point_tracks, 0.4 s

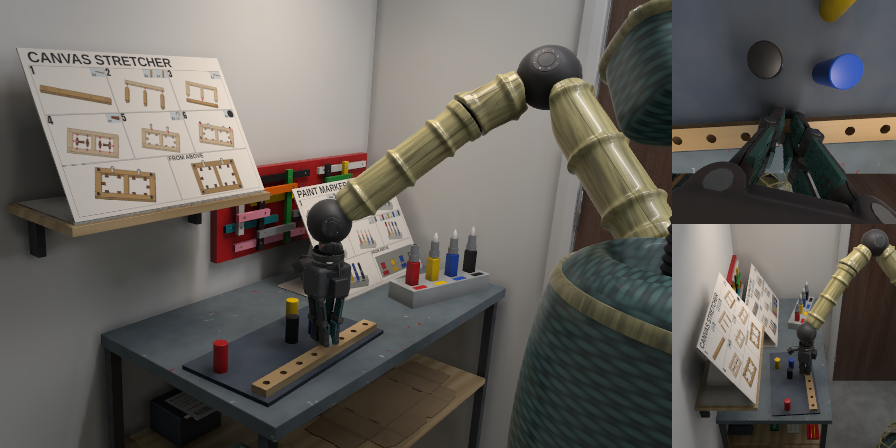R -22 219 1232, -4 97 25, 81 -11 57, 11. Base. Camera 1368, 5 -97 -25
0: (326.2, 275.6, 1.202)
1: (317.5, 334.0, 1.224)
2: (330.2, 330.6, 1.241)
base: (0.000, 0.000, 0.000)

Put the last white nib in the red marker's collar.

0: (327.8, 261.5, 1.197)
1: (321.3, 319.8, 1.222)
2: (329.5, 317.8, 1.233)
